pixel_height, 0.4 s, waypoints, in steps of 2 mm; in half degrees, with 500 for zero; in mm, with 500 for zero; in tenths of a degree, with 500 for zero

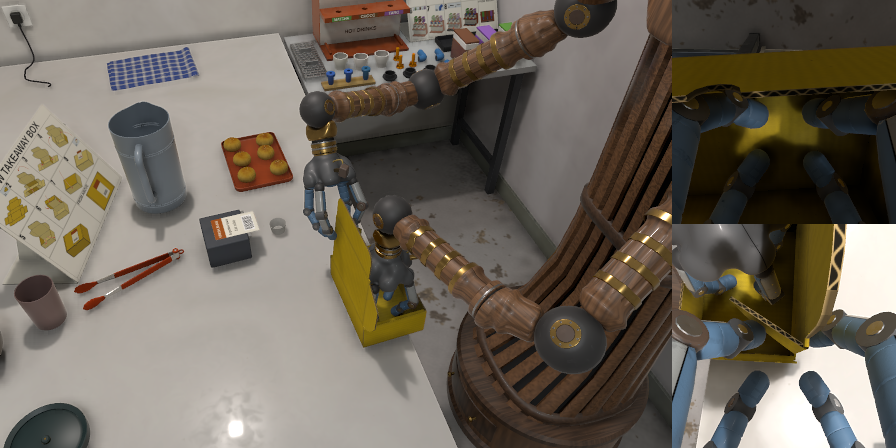R 1 928 946, 17 83 -54, -89 36 27, 48, tips 0 -34 179, 34 0 179, 0 33 178, -32 0 178. L 105 1068 828, -3 100 -5, 88 0 -48, 48, tips 0 34 176, 31 0 175, -1 -33 176, -39 0 178. Base. Camera 1836, 0 69 72, 100 0 0

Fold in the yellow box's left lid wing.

R333213455506493506511t500496500i505500501m500506501r494500500 L380307377501500502512t500506503i508500503m501494503r500500500 B501500500
